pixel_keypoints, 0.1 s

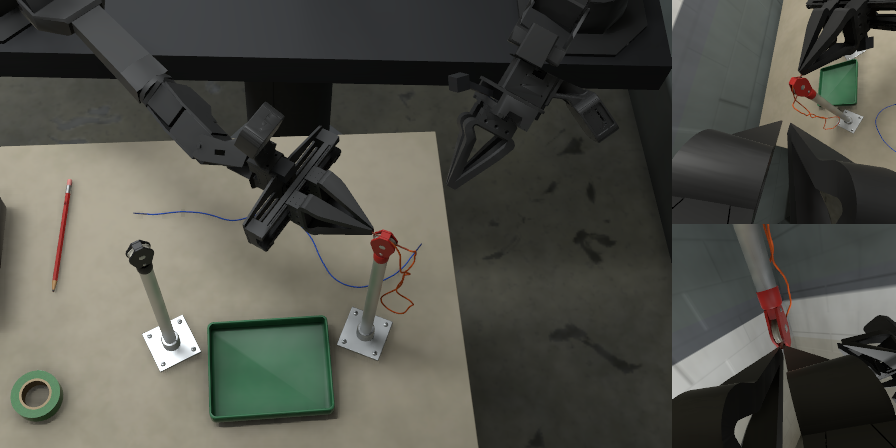R 29 1 977, 83 43 -34, 54 -75 38, 2. L 128 -48 951, -47 85 22, -1 -25 97, 7. Camera 1178, 4 -45 -89

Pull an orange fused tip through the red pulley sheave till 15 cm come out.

R429429499515507501524489499 L680277500619427498623433502
